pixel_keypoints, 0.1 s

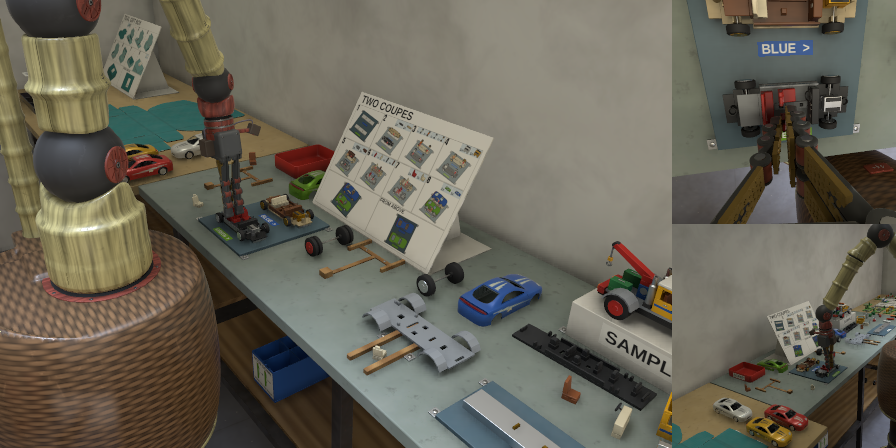R -237 -38 1361, 8 94 34, 58 23 -78, 4. Base. Camera 647, 1 -89 -46

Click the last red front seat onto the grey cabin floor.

R388401502394476500398478504 B500500500
